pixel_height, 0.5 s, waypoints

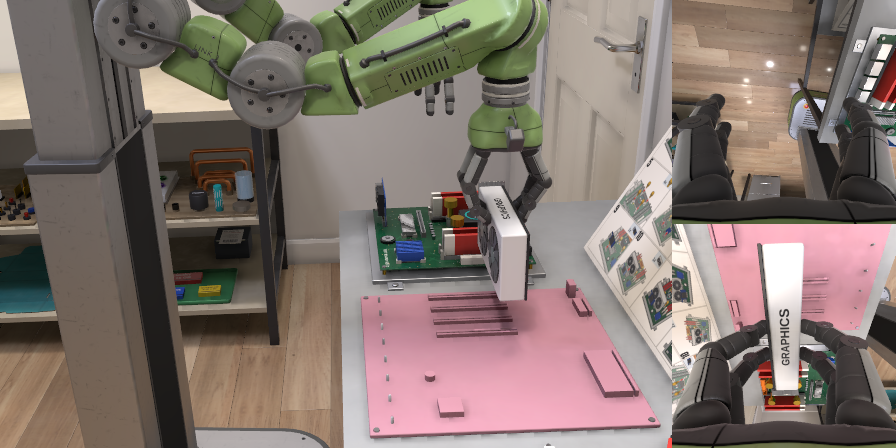R 206 428 990, 1 100 -1, -100 1 0, 29, tips 18 -22 146, 18 23 146, -18 23 146, -18 -22 146. L 174 420 1533, 0 100 0, 6 0 -100, 126, tips 18 74 147, 18 -74 147, -18 -74 147, -18 74 147. Base. Camera 588, -2 41 91, 100 4 0

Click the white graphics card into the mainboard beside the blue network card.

R431154177501500501485t500530485i500458476m500457475r500543475 L432097168500500500500 B500500500
